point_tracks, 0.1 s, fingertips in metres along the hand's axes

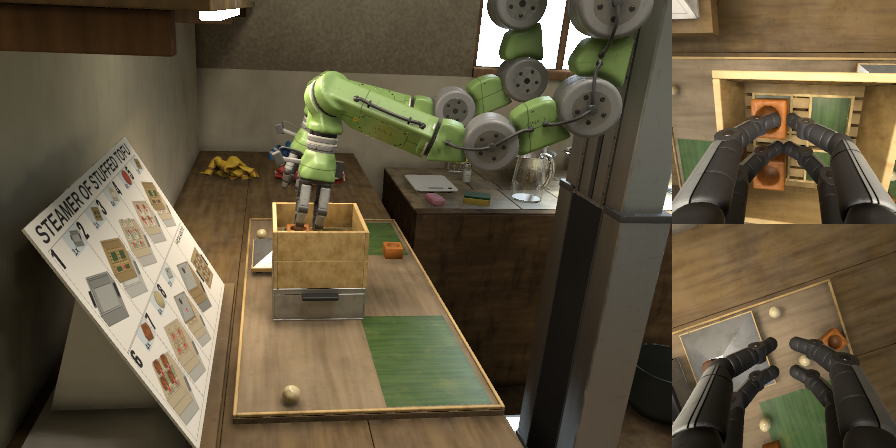R -108 -101 1533, -33 87 37, 19 -32 93, 13, tips 18 -14 147, 18 14 146, -18 14 146, -18 -14 146. L -56 2 1182, -18 96 22, -12 -24 96, 3, tips 19 9 147, 18 -10 147, -18 -7 146, -18 7 146. Base. Camera 1369, 4 -94 -34
0: (307.5, 140.1, 1.488)
1: (291.0, 185.0, 1.518)
2: (294.2, 181.7, 1.548)
3 thumb: (0.018, -0.014, 0.147)
4 index: (0.018, 0.014, 0.146)
5 middle: (-0.018, 0.014, 0.146)
6 ring: (-0.018, -0.014, 0.146)
10: (317.1, 164.5, 1.155)
11: (306.3, 222.8, 1.193)
12: (307.2, 225.7, 1.171)
13 thumb: (0.019, 0.009, 0.147)
14 index: (0.018, -0.010, 0.147)
15 middle: (-0.018, -0.007, 0.146)
16 ring: (-0.018, 0.007, 0.146)
base: (0.000, 0.000, 0.000)

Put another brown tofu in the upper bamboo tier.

0: (307.5, 140.1, 1.488)
1: (291.0, 185.0, 1.517)
2: (294.3, 181.6, 1.548)
3 thumb: (0.018, -0.015, 0.147)
4 index: (0.018, 0.014, 0.147)
5 middle: (-0.018, 0.015, 0.147)
10: (317.0, 164.5, 1.155)
11: (306.2, 223.0, 1.192)
12: (307.0, 225.5, 1.172)
13 thumb: (0.019, 0.006, 0.145)
14 index: (0.018, -0.005, 0.145)
15 middle: (-0.018, -0.004, 0.145)
16 ring: (-0.018, 0.005, 0.145)
